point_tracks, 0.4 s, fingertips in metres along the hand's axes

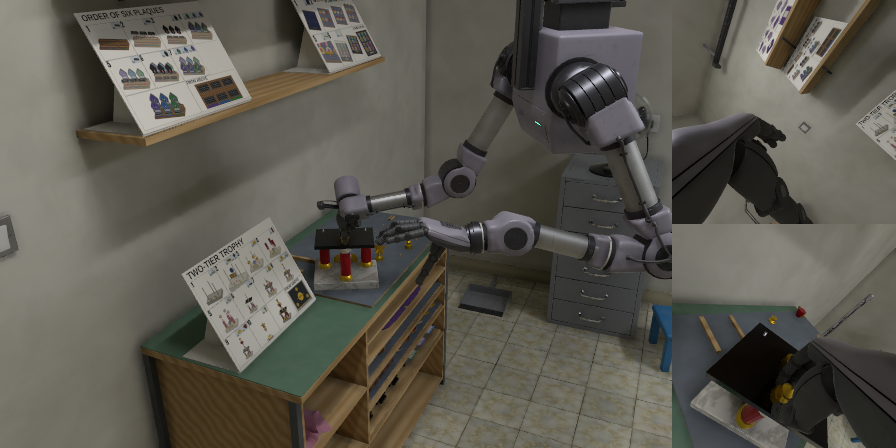R 26 46 1970, 3 93 37, 3 -37 93, 18, tips 12 30 124, 22 63 125, 5 62 124, -11 40 62, -27 38 56. L 131 70 1250, -73 66 20, 68 72 10, 96, tips 15 12 123, 26 -105 124, 5 -106 125, -16 -106 122, -40 -102 103. Base. Camera 975, -4 -92 -38
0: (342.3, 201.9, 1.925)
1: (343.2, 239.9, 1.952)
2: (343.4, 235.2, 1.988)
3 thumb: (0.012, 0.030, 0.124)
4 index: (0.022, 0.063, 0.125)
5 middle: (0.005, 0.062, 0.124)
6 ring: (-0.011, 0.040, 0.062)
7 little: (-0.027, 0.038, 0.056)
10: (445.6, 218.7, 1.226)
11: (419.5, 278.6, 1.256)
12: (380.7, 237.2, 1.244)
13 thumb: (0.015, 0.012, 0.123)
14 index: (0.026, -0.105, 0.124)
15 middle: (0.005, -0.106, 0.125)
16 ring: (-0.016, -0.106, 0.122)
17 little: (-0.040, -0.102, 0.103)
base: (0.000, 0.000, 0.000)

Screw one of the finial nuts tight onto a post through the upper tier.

0: (341.6, 201.4, 1.927)
1: (340.7, 239.4, 1.954)
2: (344.8, 234.5, 1.989)
3 thumb: (0.012, 0.029, 0.123)
4 index: (0.022, 0.064, 0.125)
5 middle: (0.005, 0.063, 0.124)
6 ring: (-0.011, 0.040, 0.064)
7 little: (-0.027, 0.038, 0.058)
10: (445.4, 218.7, 1.226)
11: (419.3, 278.5, 1.257)
12: (380.5, 237.2, 1.245)
